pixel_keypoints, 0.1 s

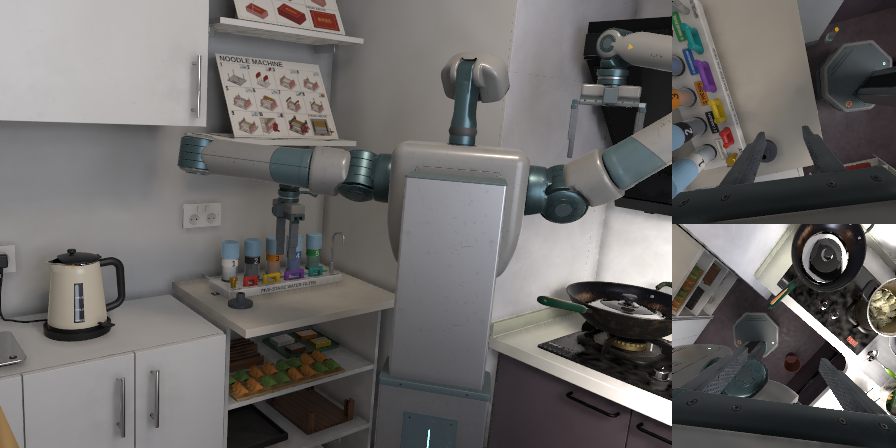R 642 -166 1471, -6 98 19, 93 12 -33, 128. L -157 93 1898, -7 98 20, 54 20 -81, 65. Base. Camera 651, 6 -98 -19

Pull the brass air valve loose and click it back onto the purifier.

R769322500 L452487500457548500444538500 B500500500
